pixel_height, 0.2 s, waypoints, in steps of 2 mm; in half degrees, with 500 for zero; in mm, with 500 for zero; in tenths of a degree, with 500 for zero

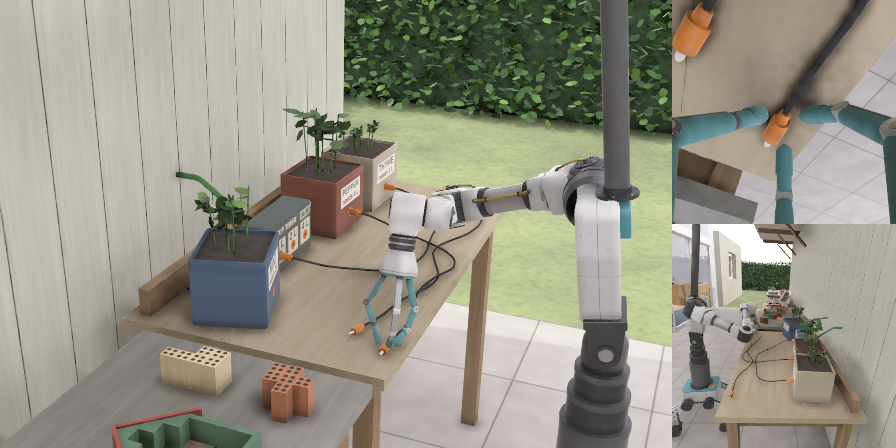R 125 1028 1758, -13 93 -35, 89 -5 -46, 32, tips 0 -23 200, 19 11 200, -20 12 199. Base. Camera 1871, 0 39 92, 100 -1 0

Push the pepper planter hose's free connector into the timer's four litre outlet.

R387342419500500500501t500499500i500500500m499500501 B500500500
